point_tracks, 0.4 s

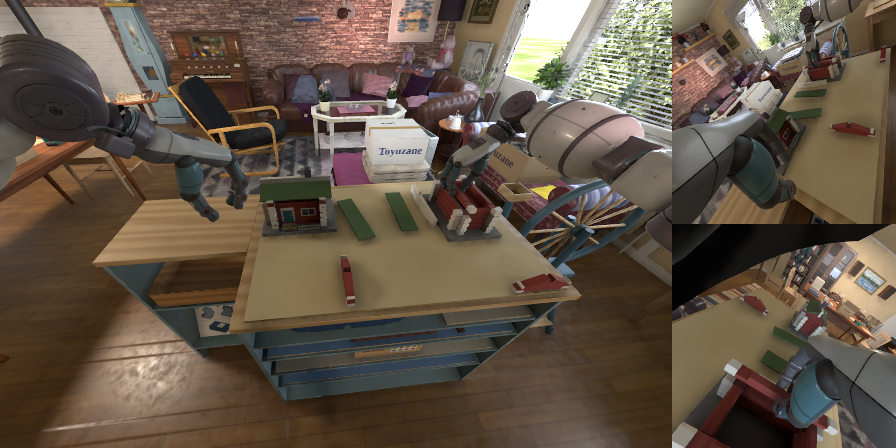R 394 -117 752, -1 75 67, -99 6 -8, 15, tips 22 40 153, 30 74 155, 6 75 155. L -224 -36 461, 0 74 67, -57 55 -61, 31, tips 21 -32 153, 30 -83 155, 6 -83 155. Base. Head -6 42. Camera 1415, 0 -74 -67
0: (470.3, 152.2, 0.672)
1: (460.7, 186.9, 0.753)
2: (450.6, 187.4, 0.751)
3: (0.022, 0.040, 0.153)
4: (0.030, 0.074, 0.155)
5: (0.006, 0.075, 0.155)
10: (199.2, 147.1, 0.380)
11: (211.5, 211.4, 0.445)
12: (233.4, 198.7, 0.476)
13: (0.021, -0.032, 0.153)
14: (0.030, -0.083, 0.155)
15: (0.006, -0.083, 0.155)
base: (0.000, 0.000, 0.000)
head: (-0.106, 0.735)

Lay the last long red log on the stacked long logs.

0: (469.4, 152.8, 0.677)
1: (458.2, 187.3, 0.758)
2: (452.3, 187.7, 0.756)
3: (0.023, 0.057, 0.148)
4: (0.030, 0.063, 0.151)
5: (0.006, 0.069, 0.152)
10: (198.8, 147.1, 0.380)
11: (211.3, 211.6, 0.445)
12: (233.2, 198.8, 0.476)
